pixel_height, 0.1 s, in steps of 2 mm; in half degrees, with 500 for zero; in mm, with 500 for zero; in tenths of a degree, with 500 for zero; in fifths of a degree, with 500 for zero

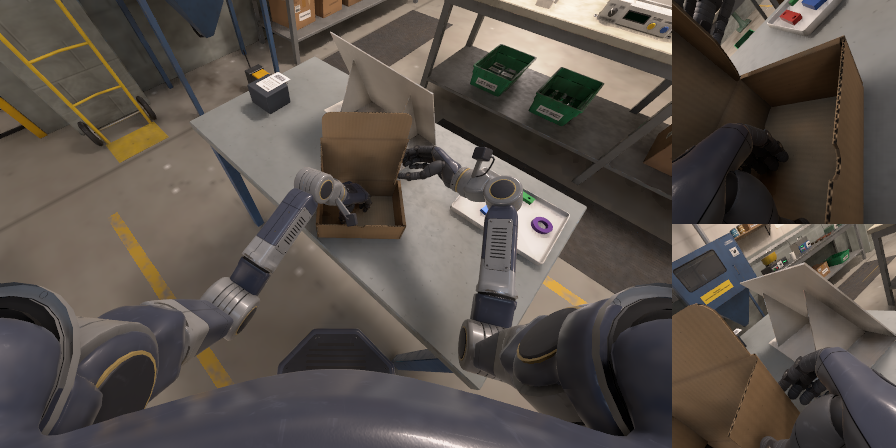R 176 490 455, -89 41 18, 20 0 98, 48, tips 15 14 124, 21 78 125, 4 78 125, -12 78 121, -27 80 109. L 53 637 397, 0 100 0, -81 0 -58, 61, tips 15 -9 125, 21 -86 125, 4 -85 125, -12 -87 121, -28 -89 109. Base. Head 0 60. Camera 1454, 0 87 50, 100 0 0

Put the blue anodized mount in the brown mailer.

R407165482500502500497t501504500i500499500m500499500r500500500l500500500 L352216404499500500503t500501500i500500500m500499500r500500500l500500500 B500500500
